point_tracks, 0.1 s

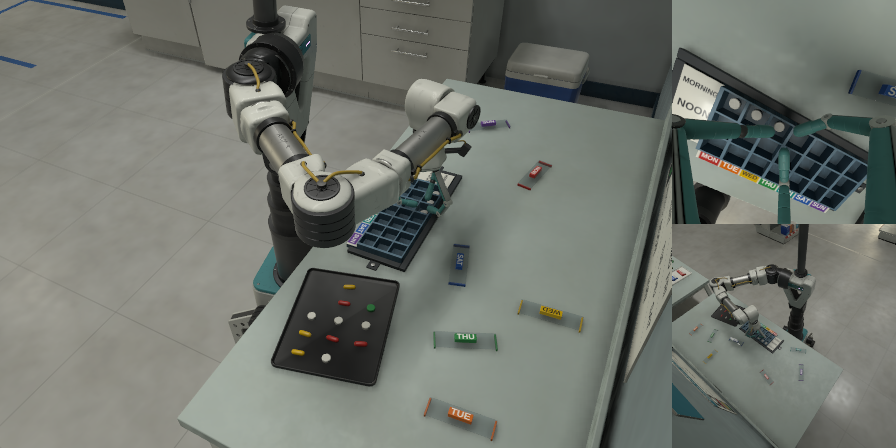R 203 -27 1307, 7 73 68, -49 62 -62, 28, tips 0 -20 167, 18 10 168, -18 11 167. Base. Camera 1744, -7 -73 -68
0: (424.6, 170.1, 1.226)
1: (426.8, 205.1, 1.322)
2: (418.7, 217.7, 1.292)
3: (0.000, -0.020, 0.167)
4: (0.018, 0.010, 0.168)
5: (-0.018, 0.011, 0.167)
base: (0.000, 0.000, 0.000)

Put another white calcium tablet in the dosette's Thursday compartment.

0: (415.7, 179.7, 1.175)
1: (418.6, 215.7, 1.271)
2: (410.0, 228.6, 1.242)
3: (0.000, -0.019, 0.167)
4: (0.017, 0.010, 0.167)
5: (-0.017, 0.009, 0.167)
